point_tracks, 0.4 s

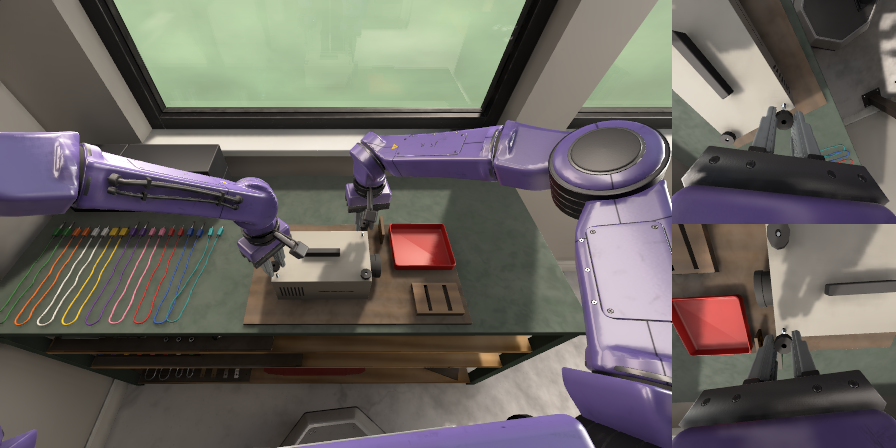R 71 -2 718, 0 62 78, -99 10 -8, 23. L -141 94 643, 0 62 78, -66 59 -46, 23. Base. Head -6 52. Camera 727, 0 -62 -78
0: (367.6, 188.1, 0.624)
1: (371.6, 221.4, 0.720)
2: (354.8, 223.2, 0.716)
10: (262.1, 233.0, 0.549)
11: (265.4, 270.8, 0.633)
12: (280.1, 258.3, 0.653)
base: (0.000, 0.000, 0.000)
head: (-0.100, 0.900)

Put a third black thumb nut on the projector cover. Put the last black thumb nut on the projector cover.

0: (367.6, 188.1, 0.626)
1: (370.4, 221.4, 0.721)
2: (356.0, 222.9, 0.718)
10: (262.3, 233.0, 0.549)
11: (266.6, 269.9, 0.634)
12: (279.2, 259.1, 0.651)
